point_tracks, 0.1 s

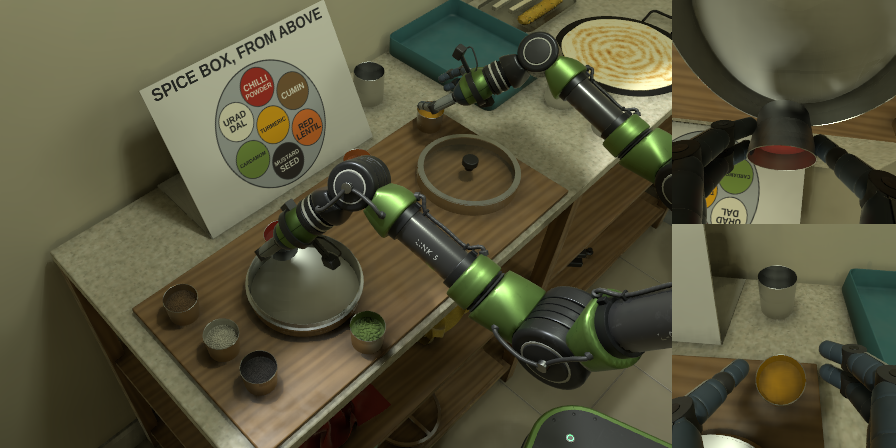R 206 -268 1402, -54 -3 84, 65 -65 40, 62, tips 0 -40 145, 12 39 146, -12 39 146. L -90 27 1153, -32 21 92, -75 54 -38, 48, tips 0 32 145, 12 -32 146, -12 -33 147. Camera 990, -1 -65 -76
0: (476.6, 84.5, 1.302)
1: (423.0, 104.3, 1.386)
2: (446.4, 81.3, 1.418)
3: (0.000, -0.040, 0.145)
4: (0.012, 0.039, 0.146)
5: (-0.012, 0.039, 0.146)
10: (301.1, 223.7, 1.043)
11: (266.2, 249.8, 1.141)
12: (297.5, 227.9, 1.166)
13: (0.000, 0.032, 0.145)
14: (0.012, -0.032, 0.146)
15: (-0.012, -0.033, 0.147)

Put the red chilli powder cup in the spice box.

0: (476.7, 84.4, 1.302)
1: (423.0, 104.4, 1.386)
2: (446.6, 81.2, 1.419)
3: (0.000, -0.041, 0.145)
10: (297.8, 224.7, 1.043)
11: (265.7, 248.1, 1.143)
12: (291.3, 232.9, 1.164)
13: (0.000, 0.015, 0.141)
14: (0.012, -0.019, 0.143)
15: (-0.012, -0.018, 0.144)
